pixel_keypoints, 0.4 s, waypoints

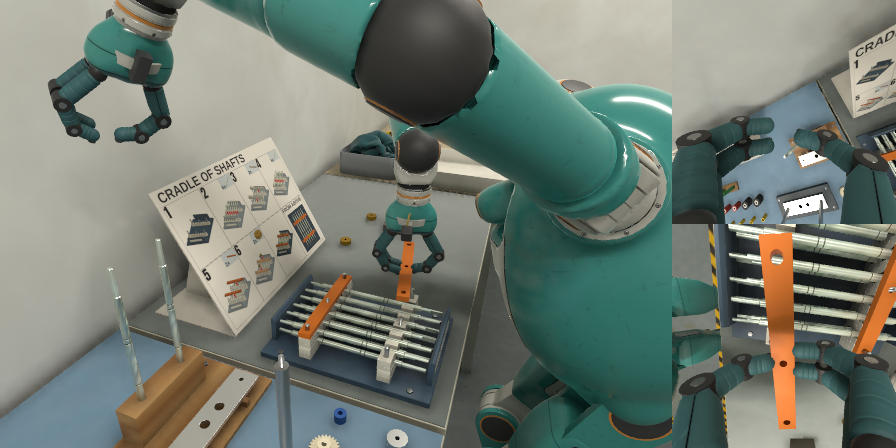R 131 90 833, -1 90 44, -98 -10 17, 16, tips 0 -18 129, 12 16 130, -12 16 130. L -283 -105 540, -51 72 46, 71 5 70, 19, tips 0 18 129, 12 -17 131, -12 -17 130. Base. Camera 554, 1 -90 -43

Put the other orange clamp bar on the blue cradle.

R569533420568626423557622425t500518489i500484491m500484492 L299239500284375497254367503t500500500i500500500m500500500 B500500500
